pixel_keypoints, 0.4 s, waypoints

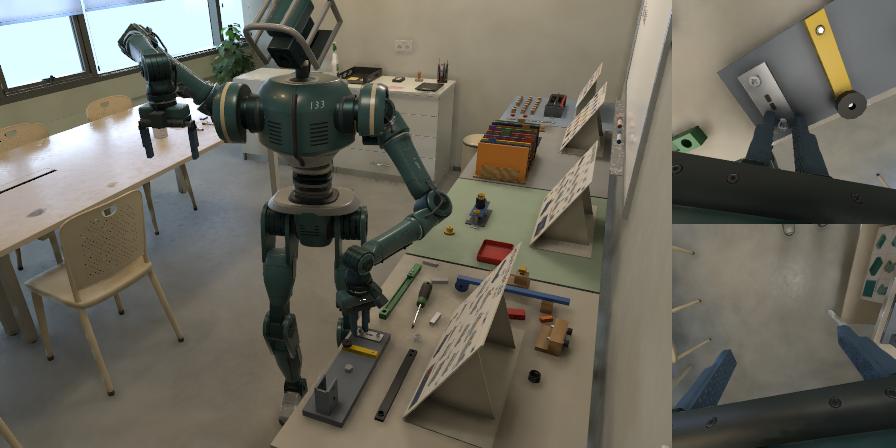R -407 -176 1320, 4 89 46, 98 5 -17, 110. L 62 273 1388, 3 89 46, -91 22 -35, 21. Base. Camera 925, -3 -89 -46

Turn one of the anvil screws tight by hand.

R328322500 L522597500521661492523647507 B500500500
